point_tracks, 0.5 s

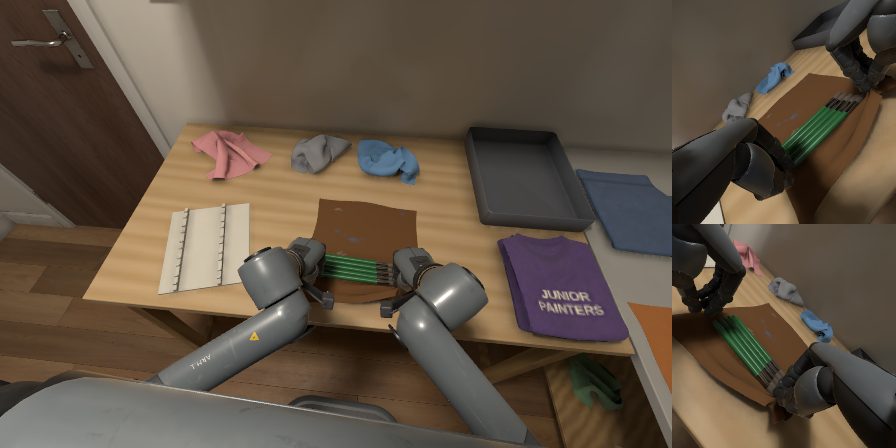R 136 125 644, 1 57 82, -11 -82 57, 0, tips 16 45 122, 24 50 125, 6 48 125, -13 48 121. L -48 109 657, 1 58 82, -30 78 -55, 0, tips 16 -39 123, 24 -56 126, 6 -55 125, -13 -56 121. Base. Head 8 55. Camera 650, 0 -57 -82
0: (410.6, 254.8, 0.545)
1: (400.9, 287.0, 0.638)
2: (398.7, 278.2, 0.649)
3: (0.016, 0.045, 0.122)
4: (0.024, 0.050, 0.125)
5: (0.006, 0.048, 0.125)
6: (-0.013, 0.048, 0.121)
10: (308.1, 244.9, 0.559)
11: (310.7, 278.3, 0.652)
12: (314.0, 270.0, 0.663)
13: (0.016, -0.039, 0.123)
14: (0.024, -0.056, 0.126)
15: (0.006, -0.055, 0.125)
16: (-0.013, -0.056, 0.121)
base: (0.000, 0.000, 0.000)
head: (0.139, 0.961)

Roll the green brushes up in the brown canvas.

0: (410.7, 254.9, 0.545)
1: (400.9, 287.1, 0.638)
2: (398.7, 278.2, 0.649)
3: (0.020, 0.070, 0.110)
4: (0.022, 0.031, 0.116)
5: (0.006, 0.040, 0.120)
6: (-0.013, 0.047, 0.120)
10: (308.2, 248.3, 0.563)
11: (307.6, 290.1, 0.642)
12: (316.0, 267.8, 0.674)
13: (0.016, -0.021, 0.123)
14: (0.026, -0.073, 0.125)
15: (0.006, -0.071, 0.125)
16: (-0.014, -0.072, 0.121)
